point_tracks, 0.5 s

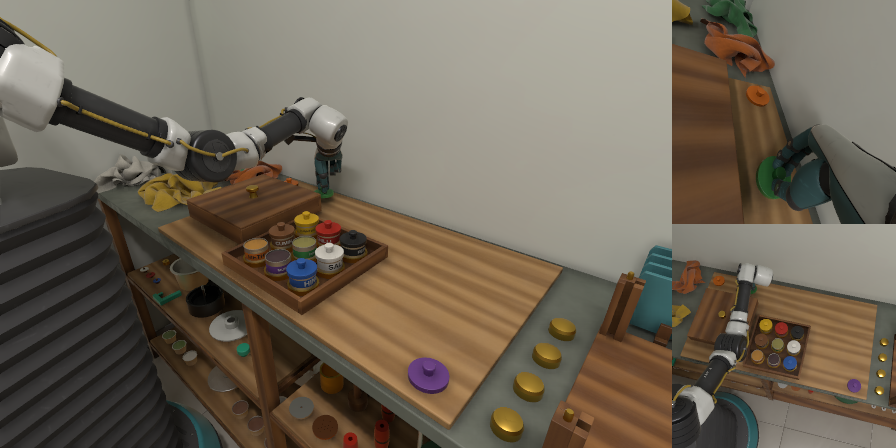R -34 -105 1083, 3 89 46, -10 -45 89, 9, tips 14 34 124, 24 59 126, 5 58 125, -10 40 59, -21 40 54. Base. Camera 456, -3 -89 -45
0: (320.7, 144.3, 1.028)
1: (323.2, 187.8, 1.070)
2: (322.4, 184.1, 1.096)
3: (0.014, 0.034, 0.124)
4: (0.024, 0.059, 0.126)
5: (0.005, 0.058, 0.125)
6: (-0.010, 0.040, 0.059)
7: (-0.021, 0.040, 0.054)
base: (0.000, 0.000, 0.000)

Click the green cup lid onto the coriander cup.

0: (315.2, 126.6, 0.926)
1: (319.0, 174.8, 0.972)
2: (316.8, 172.4, 0.989)
3: (0.017, 0.049, 0.120)
4: (0.022, 0.049, 0.122)
5: (0.006, 0.053, 0.123)
6: (-0.010, 0.041, 0.057)
7: (-0.022, 0.041, 0.052)
